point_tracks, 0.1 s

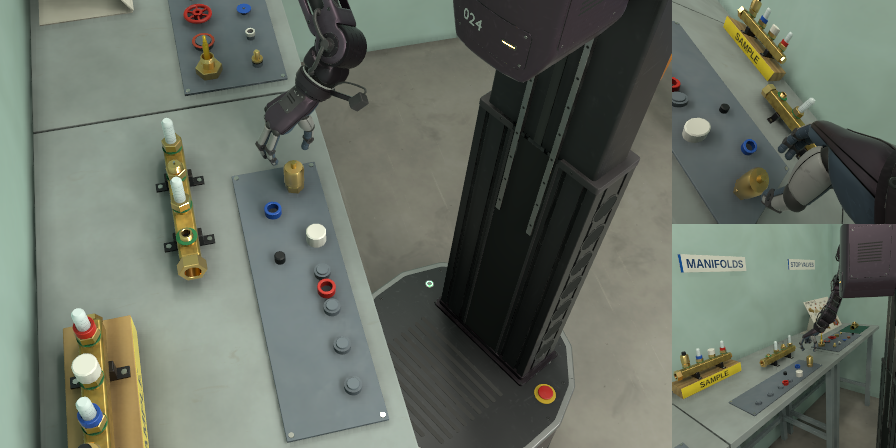R -78 -121 1363, -3 60 80, -89 36 -30, 46, tips 12 10 104, 20 69 105, 5 69 106, -8 34 56, -18 33 50. Base. Camera 1123, 0 -60 -80
0: (286.5, 97.0, 1.267)
1: (305.8, 143.0, 1.373)
2: (269.5, 156.2, 1.353)
3: (0.012, 0.010, 0.104)
4: (0.020, 0.069, 0.105)
5: (0.005, 0.069, 0.106)
6: (-0.008, 0.034, 0.056)
7: (-0.018, 0.033, 0.050)
base: (0.000, 0.000, 0.000)

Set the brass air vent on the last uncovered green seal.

0: (289.1, 102.3, 1.274)
1: (309.7, 146.7, 1.380)
2: (274.1, 161.1, 1.360)
3: (0.012, 0.010, 0.105)
5: (0.006, 0.069, 0.106)
